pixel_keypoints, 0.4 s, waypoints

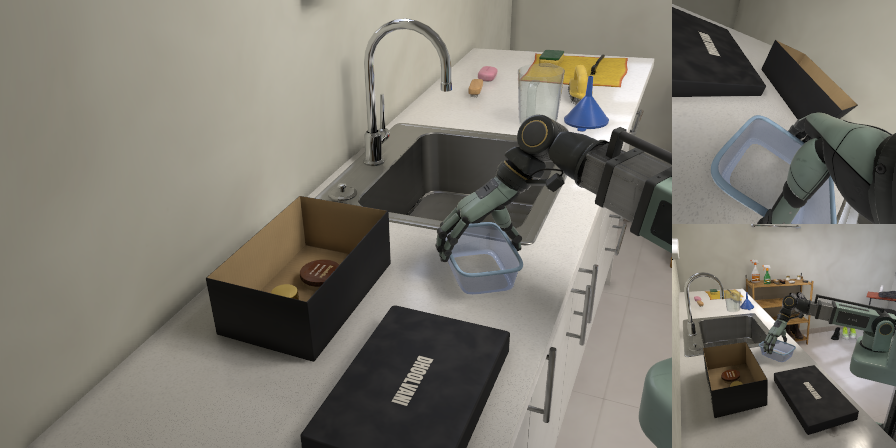R 262 51 1272, 7 87 48, -99 11 -6, 96, tips 16 -21 118, 21 114 120, 4 112 121, -13 112 119. Camera 728, -7 -87 -49

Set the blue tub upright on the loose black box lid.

R644433490674517490611528491t500504501i500491504m500499500r500498501
